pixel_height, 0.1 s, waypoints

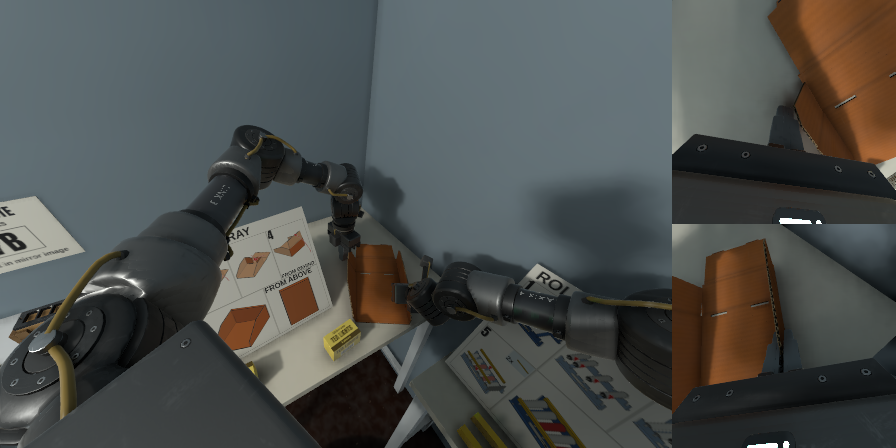R 204 578 435, 3 73 69, 100 1 -4, 2. L 24 573 567, 0 100 0, 61 0 -80, 0. Base. Head 38 38. Camera 605, 0 61 79, 100 0 0

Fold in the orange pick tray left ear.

R404289026500500500498 L353255031500500500500 B500500500 E497501
